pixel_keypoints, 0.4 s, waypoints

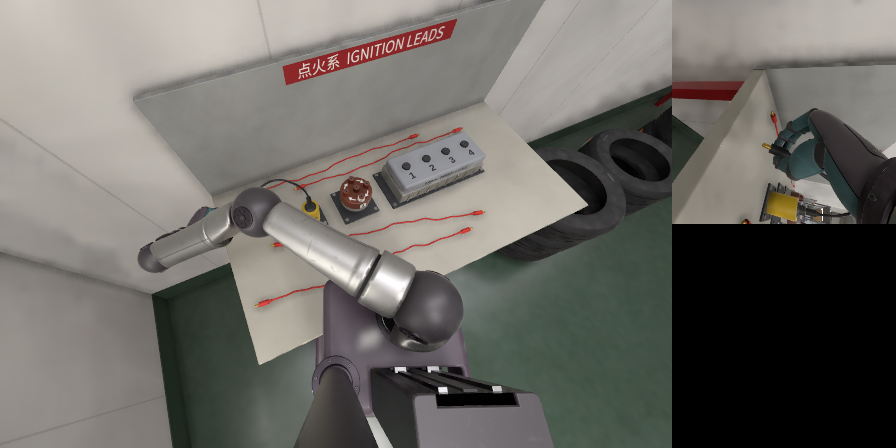R -361 -4 843, 67 3 74, -32 -89 32, 10, tips 15 32 124, 24 58 126, 7 58 125, -10 42 56, -22 42 51. Base. Camera 837, 0 -43 -90

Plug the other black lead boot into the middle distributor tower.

R350490476391496480390488476t502518494i498490496m499493497r500501500l500500500 B500499500
